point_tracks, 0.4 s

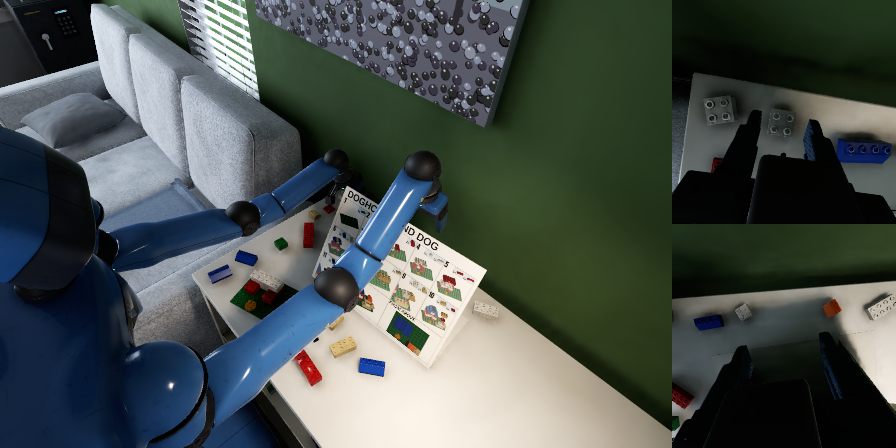R 238 -14 1048, 24 47 85, 73 49 -48, 73. L 73 -87 1369, 32 43 84, 64 55 -53, 47. Base. Camera 978, 0 -70 -72
0: (424.0, 192.9, 0.946)
1: (411.5, 209.1, 1.070)
2: (441.5, 226.5, 1.026)
10: (345.8, 179.0, 1.268)
11: (363.1, 202.7, 1.351)
12: (349.8, 192.4, 1.387)
base: (0.000, 0.000, 0.000)

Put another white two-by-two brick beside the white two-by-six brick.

0: (424.1, 193.0, 0.946)
1: (411.5, 209.1, 1.070)
2: (441.5, 226.5, 1.026)
10: (345.6, 186.3, 1.290)
11: (358.9, 206.0, 1.383)
12: (353.5, 201.9, 1.398)
